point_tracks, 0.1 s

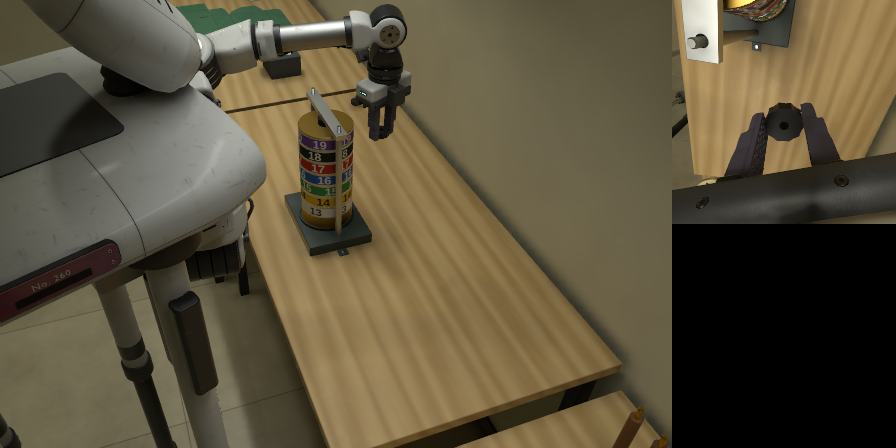R 94 -194 1303, 0 76 65, 74 -43 51, 32. Base. Camera 1034, 0 -76 -65
0: (383.5, 76.8, 1.225)
1: (371.3, 133.9, 1.290)
2: (389.1, 124.9, 1.316)
base: (0.000, 0.000, 0.000)

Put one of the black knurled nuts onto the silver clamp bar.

0: (371.2, 69.9, 1.223)
1: (365.7, 125.4, 1.294)
2: (371.7, 121.2, 1.307)
